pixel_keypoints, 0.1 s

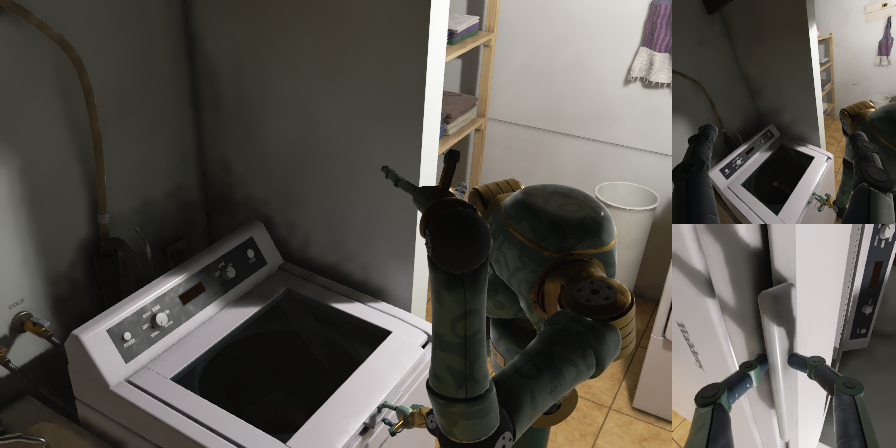R 103 434 1616, -69 10 72, -36 -90 -22, 10, tips 0 -14 97, 0 7 95. L 110 -55 879, -9 -42 90, 96 20 18, 83, tips 0 50 96, 0 -49 97. Camera 2108, 0 -88 -48

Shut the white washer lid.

R586790498550798500542767496t500484500i500518501 L609491500625445500548419500
